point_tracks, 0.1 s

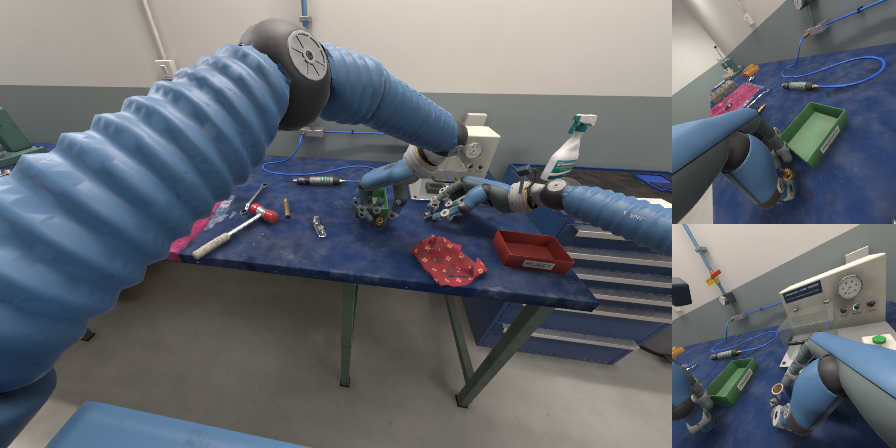R 343 -48 826, -78 47 41, 7 -59 80, 24, tips 26 40 198, 28 110 200, 11 70 120, -18 64 107. L 142 -27 786, 0 80 59, 88 28 -39, 35, tips 26 -44 198, 42 -105 200, 11 -105 199, -18 -65 106. Camera 491, -1 -80 -59
0: (470.8, 190.7, 0.777)
1: (437.0, 212.6, 0.809)
2: (433.6, 205.6, 0.844)
3: (0.026, 0.040, 0.198)
4: (0.028, 0.110, 0.200)
5: (0.011, 0.070, 0.120)
6: (-0.018, 0.064, 0.107)
10: (382.9, 181.5, 0.715)
11: (386.8, 217.2, 0.775)
12: (370.9, 212.6, 0.797)
13: (0.026, -0.044, 0.198)
14: (0.042, -0.105, 0.200)
15: (0.011, -0.105, 0.199)
16: (-0.018, -0.065, 0.106)

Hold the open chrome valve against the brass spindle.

0: (470.9, 190.7, 0.777)
1: (436.8, 212.0, 0.811)
2: (433.9, 206.1, 0.841)
3: (0.026, 0.045, 0.198)
4: (0.028, 0.105, 0.200)
10: (382.9, 181.5, 0.715)
11: (385.3, 216.7, 0.777)
12: (372.3, 213.0, 0.795)
13: (0.026, -0.050, 0.198)
14: (0.042, -0.100, 0.200)
15: (0.011, -0.101, 0.199)
16: (-0.018, -0.065, 0.107)
